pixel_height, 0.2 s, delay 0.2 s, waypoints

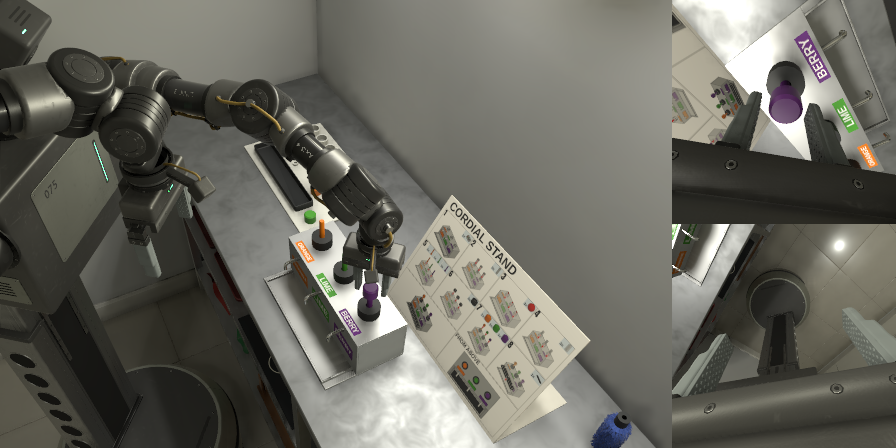R -247 661 608, 0 100 0, -21 0 -98, 110. L 72 958 752, 0 100 0, -94 0 34, 44. Base. Camera 1171, 0 72 69, 100 0 0

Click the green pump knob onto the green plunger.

R168237510500500500500 L364257257500488500500 B500500500
